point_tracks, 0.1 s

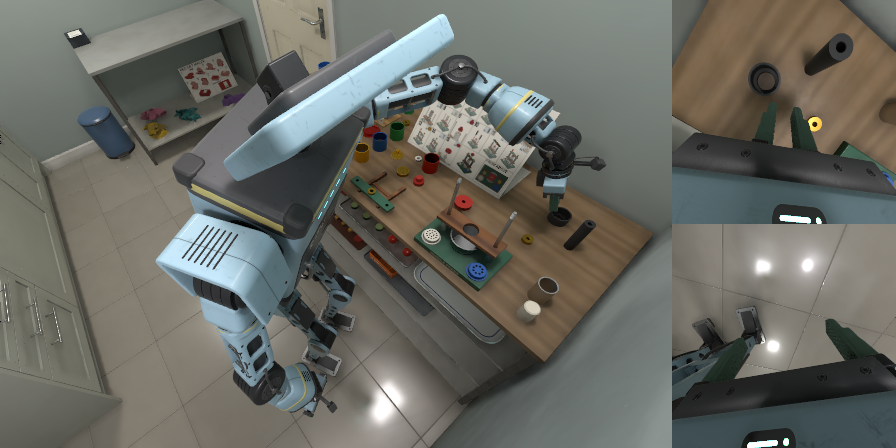R -68 645 1181, 8 60 80, -39 76 -52, 110. L 635 -59 920, 38 67 64, -49 73 -47, 21. Base. Camera 1716, -8 -60 -80
0: (312.2, 390.3, 1.085)
1: (323.8, 378.3, 1.215)
2: (309.1, 414.6, 1.147)
10: (556.2, 170.8, 0.843)
11: (552.4, 207.6, 0.910)
12: (554.6, 197.7, 0.930)
base: (0.000, 0.000, 0.000)

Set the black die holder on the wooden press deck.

0: (312.2, 390.4, 1.085)
1: (323.8, 378.3, 1.215)
2: (309.1, 414.7, 1.147)
10: (563.9, 171.1, 0.862)
11: (565.8, 206.9, 0.921)
12: (566.3, 196.9, 0.942)
